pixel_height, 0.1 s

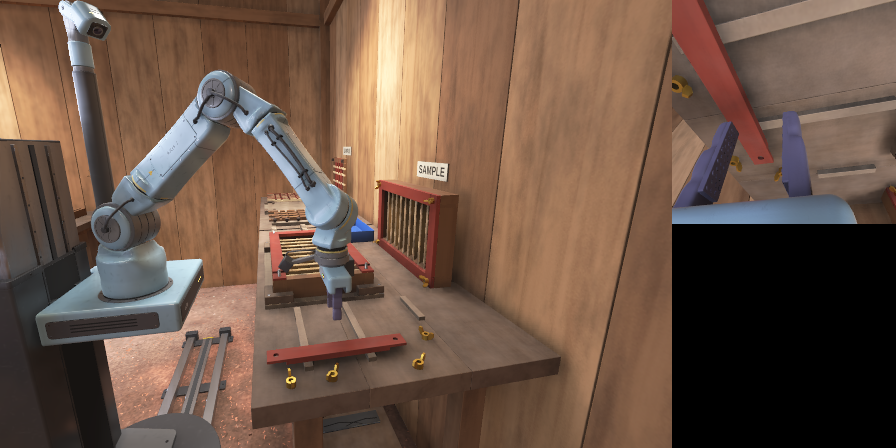R -8 309 602, 0 100 0, -22 0 98, 41. Base. Camera 391, 0 23 97, 100 0 0

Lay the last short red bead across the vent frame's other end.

R333310072
